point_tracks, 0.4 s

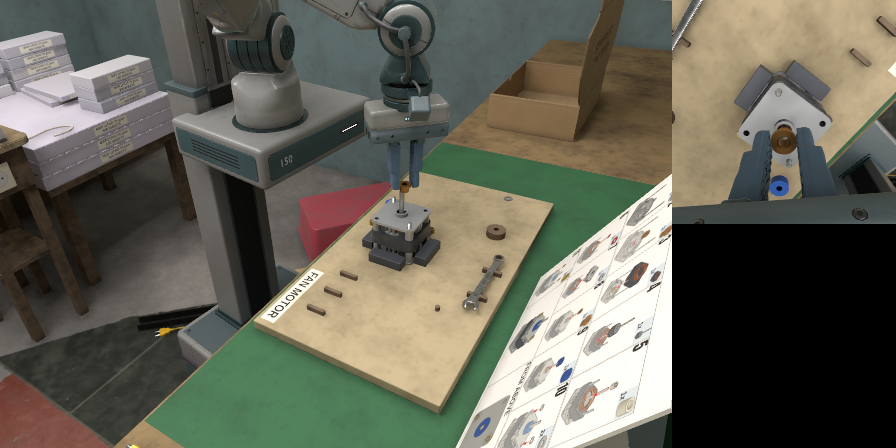R 103 -68 790, 5 83 55, -99 13 -10, 19. Camera 545, -5 -83 -55
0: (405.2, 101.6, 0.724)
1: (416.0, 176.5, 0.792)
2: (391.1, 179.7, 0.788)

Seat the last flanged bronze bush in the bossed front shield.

0: (402.4, 104.1, 0.745)
1: (410.2, 177.2, 0.813)
2: (391.7, 179.5, 0.810)
